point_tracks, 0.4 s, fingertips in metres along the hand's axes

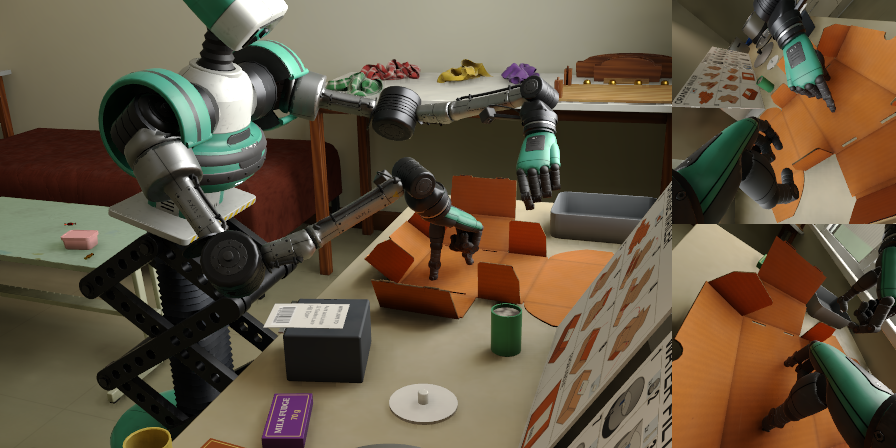R 215 75 1395, 7 94 34, 78 -26 56, 57, tips 14 -3 126, 15 92 127, 6 45 63, -10 43 56, -22 42 51. L 373 -31 1419, 19 94 27, 40 -33 86, 17, tips 17 -24 106, 17 -70 108, 6 -44 74, -10 -40 66, -21 -39 59. Base. Camera 1311, -6 -94 -34
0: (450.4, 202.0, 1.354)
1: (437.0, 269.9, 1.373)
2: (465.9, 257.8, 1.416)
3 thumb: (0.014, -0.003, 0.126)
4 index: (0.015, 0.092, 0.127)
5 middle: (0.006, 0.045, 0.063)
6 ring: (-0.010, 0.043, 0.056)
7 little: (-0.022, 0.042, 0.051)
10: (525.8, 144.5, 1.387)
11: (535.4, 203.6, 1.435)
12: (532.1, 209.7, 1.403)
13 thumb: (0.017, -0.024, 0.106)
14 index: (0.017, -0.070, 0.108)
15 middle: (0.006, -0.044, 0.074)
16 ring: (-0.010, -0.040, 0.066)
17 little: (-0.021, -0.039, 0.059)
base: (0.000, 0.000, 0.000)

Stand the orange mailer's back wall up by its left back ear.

0: (450.5, 207.5, 1.357)
1: (439.2, 273.8, 1.380)
2: (462.6, 264.2, 1.415)
3 thumb: (0.015, 0.005, 0.127)
4 index: (0.015, 0.089, 0.128)
6 ring: (-0.010, 0.042, 0.056)
7 little: (-0.021, 0.041, 0.051)
10: (525.5, 172.4, 1.405)
11: (536.5, 229.7, 1.452)
12: (533.2, 236.3, 1.420)
13 thumb: (0.017, -0.024, 0.107)
14 index: (0.017, -0.069, 0.108)
15 middle: (0.007, -0.044, 0.074)
17 little: (-0.021, -0.039, 0.060)
